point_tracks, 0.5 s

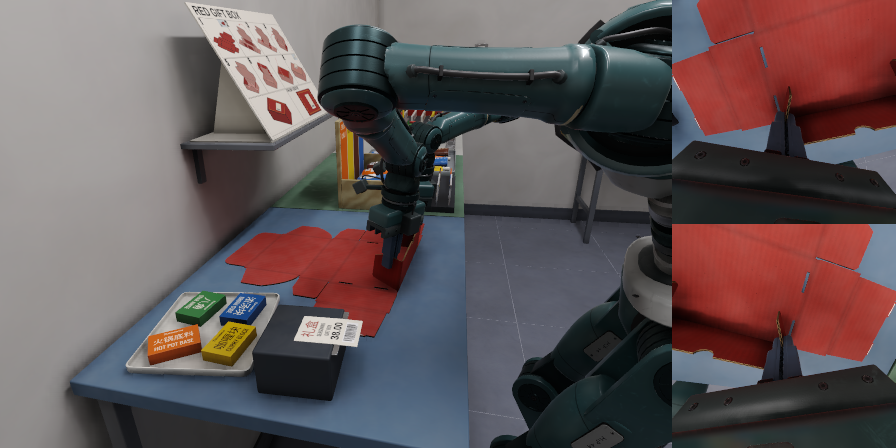R 167 5 996, -9 90 42, -15 -43 89, 2. L 105 72 840, -9 90 43, 74 -23 63, 2. Base. Camera 453, -4 -92 -38
0: (415.3, 176.4, 0.946)
1: (408.0, 227.3, 0.987)
2: (405.2, 223.2, 1.006)
10: (397.5, 203.6, 0.789)
11: (392.1, 258.0, 0.847)
12: (384.8, 261.2, 0.833)
base: (0.000, 0.000, 0.000)

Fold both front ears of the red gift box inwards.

0: (419.3, 180.0, 0.936)
1: (414.1, 230.6, 0.981)
2: (406.9, 227.4, 0.993)
10: (404.9, 203.9, 0.796)
11: (399.8, 259.8, 0.848)
12: (389.7, 259.3, 0.846)
